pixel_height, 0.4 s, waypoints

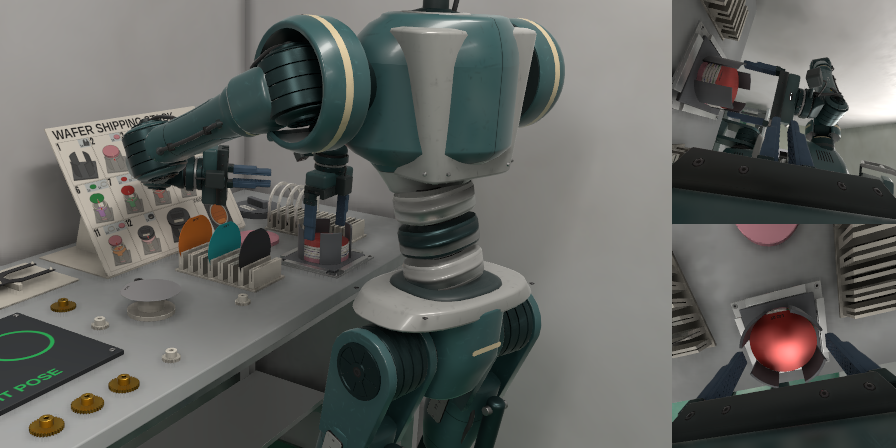R -3 460 1511, -4 100 3, 51 -1 86, 110. L -126 359 1495, 100 4 7, 4 -100 -2, 12. Base. Camera 533, 1 29 96, 100 -4 0

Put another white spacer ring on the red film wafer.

R322198119510500517500 L258181175517499528500 B500500500
